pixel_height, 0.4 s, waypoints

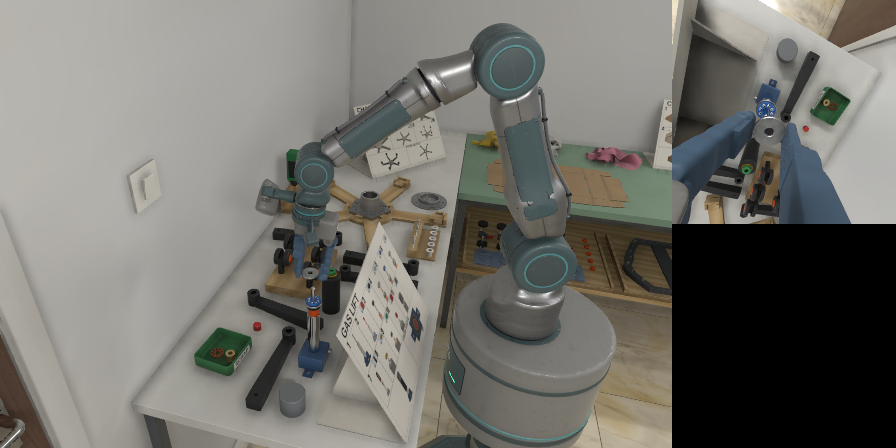R -66 641 871, -12 99 2, -98 -12 16, 36. Base. Camera 908, 1 52 86, 100 -1 0

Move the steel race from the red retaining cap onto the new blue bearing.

R304281239499500499494 B500500500
